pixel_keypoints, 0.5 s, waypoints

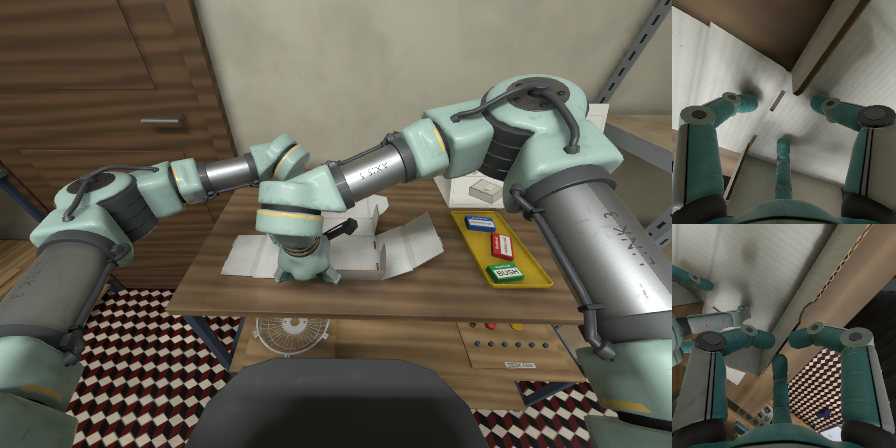R -53 97 508, 1 49 87, -2 87 -49, 21, tips 0 -20 133, 18 4 130, -17 4 130. L -96 52 635, 1 74 67, 51 -58 64, 66, tips 0 41 143, 35 -21 143, -35 -21 143. Base. Head 1 42. Camera 474, 0 -75 -66

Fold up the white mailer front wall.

R467534509474552511473585505t500496500i505505504m493503504 L456485521474518527449558510t500500500i510500503m487485503 B500500500
